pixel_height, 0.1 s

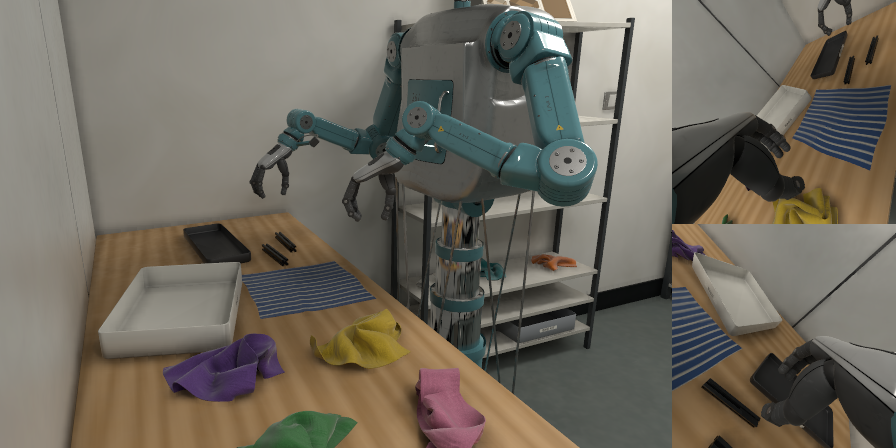R -189 335 1462, 0 100 1, -88 0 -47, 49, tips 15 15 125, 21 79 125, 4 79 125. L 69 295 1062, 1 100 0, 99 0 -13, 41, tips 15 -19 124, 21 -75 125, 4 -75 125. Base. Camera 532, -1 29 96, 100 2 0

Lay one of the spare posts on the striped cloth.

R272198176500500500501t500500500i500500500m500500500 L370222216500500500500t500500500i500500500m500500500 B500500500
